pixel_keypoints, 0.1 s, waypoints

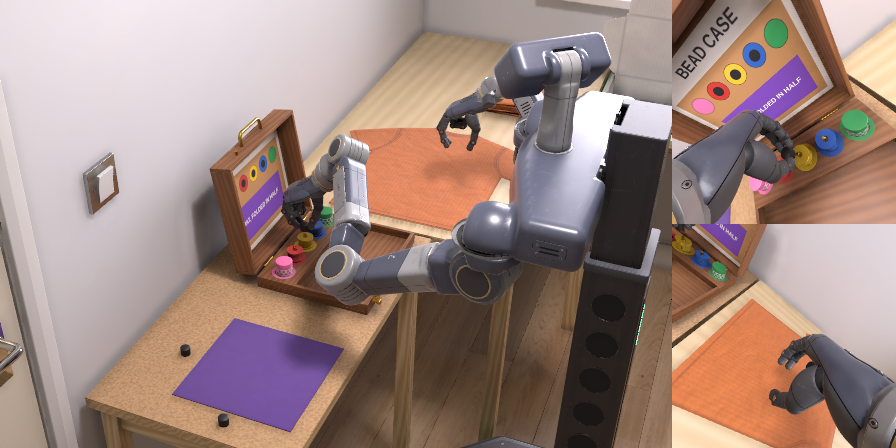R 300 -197 2340, 0 84 55, -92 -21 33, 40, tips 15 19 124, 24 74 125, 6 75 125, -10 40 66, -22 39 60. L -70 -4 2151, 1 84 54, 92 20 -34, 13, tips 15 -32 124, 24 -60 125, 6 -61 126, -10 -43 56, -22 -42 51. Base. Camera 2030, 0 -84 -55

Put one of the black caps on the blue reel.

R624312500634382499608374500t500500500i500500500m500500500r500500500l500499500 L476410521482479521473477519t501482494i499507498m500510495r500500500l501501500 B500500500
